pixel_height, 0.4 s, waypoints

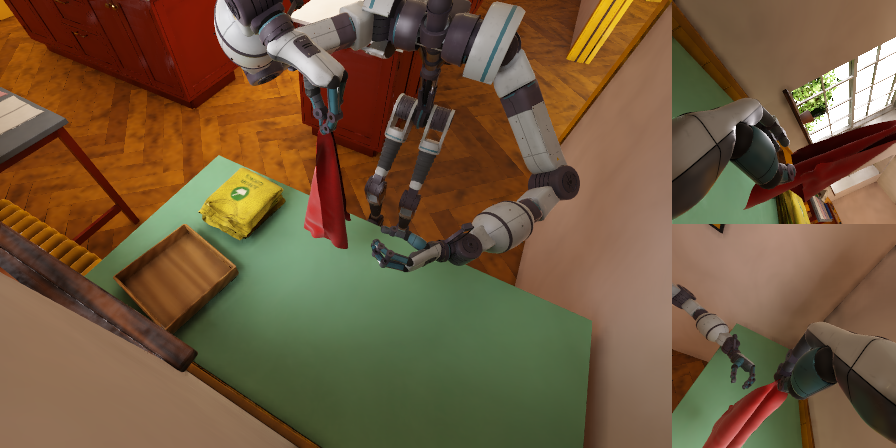R -6 414 548, 14 98 -12, 76 -18 -62, 0, tips 19 50 153, 31 60 154, 5 60 155. L 150 755 485, -87 -14 48, 48 0 88, 34, tips 22 -31 153, 30 -85 155, 6 -85 155. Base. Camera 974, 2 82 58, 100 -2 0

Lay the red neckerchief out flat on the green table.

R327120561500500500500t505520493i498488495m501493497 L349215230t500500500m500500500 B500500500
